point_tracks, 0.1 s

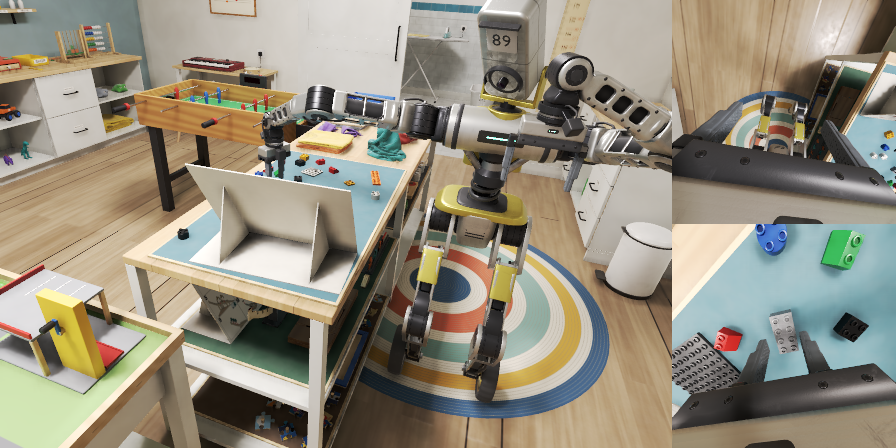R -222 -172 1511, -5 87 50, 69 -33 65, 43. L 407 -91 844, -5 87 50, -94 -21 27, 110. Base. Camera 667, 5 -87 -50
0: (273.4, 144.3, 1.451)
1: (267.4, 178.2, 1.490)
2: (280.9, 173.7, 1.531)
10: (553.1, 120.1, 0.784)
11: (501.3, 172.9, 0.861)
12: (569.7, 184.2, 0.826)
base: (0.000, 0.000, 0.000)

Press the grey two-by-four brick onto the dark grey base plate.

0: (273.5, 145.1, 1.453)
1: (267.4, 178.9, 1.492)
2: (281.0, 174.4, 1.533)
10: (553.0, 120.1, 0.784)
11: (501.3, 172.8, 0.861)
12: (569.6, 184.2, 0.826)
